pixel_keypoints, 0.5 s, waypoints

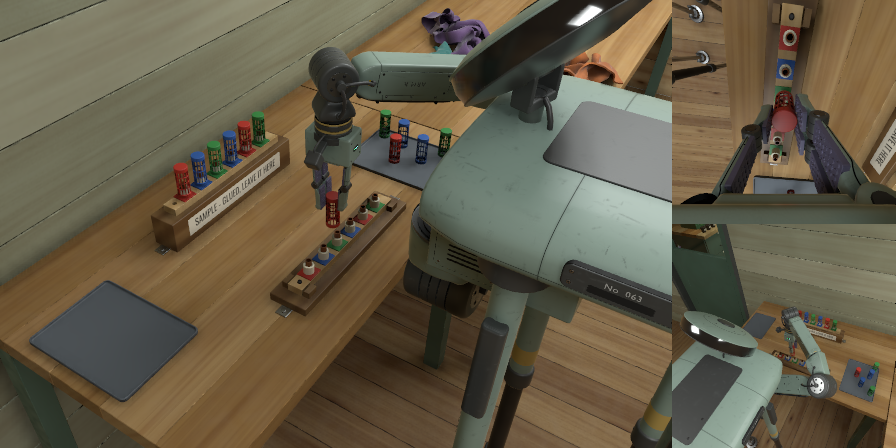R -5 -47 1206, -1 77 64, -90 -29 34, 25. Base. Camera 882, 1 -77 -63

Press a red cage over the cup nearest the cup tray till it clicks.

R471420461480509463463498463 B500500500
